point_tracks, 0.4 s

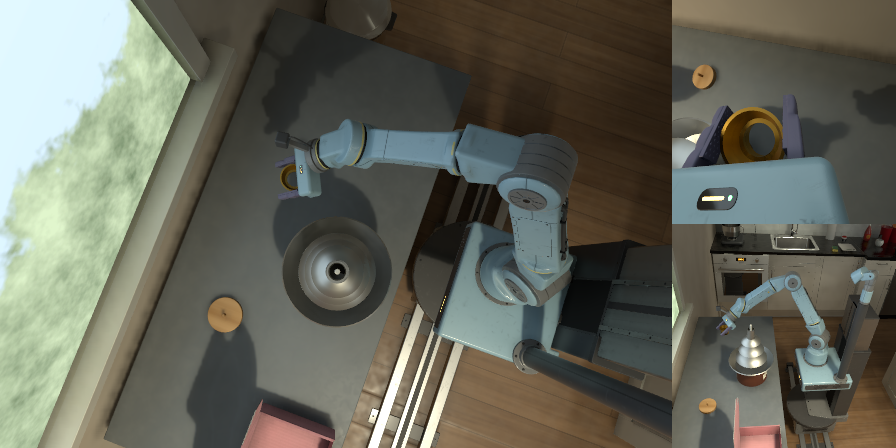R -117 -124 968, -81 15 56, -10 -99 12, 58. Base. Camera 1950, 0 -10 -99
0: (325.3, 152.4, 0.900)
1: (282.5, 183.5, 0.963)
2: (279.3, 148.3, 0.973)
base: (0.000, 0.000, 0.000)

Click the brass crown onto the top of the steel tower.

0: (332.7, 167.5, 0.817)
1: (287.1, 201.8, 0.880)
2: (281.2, 168.2, 0.888)
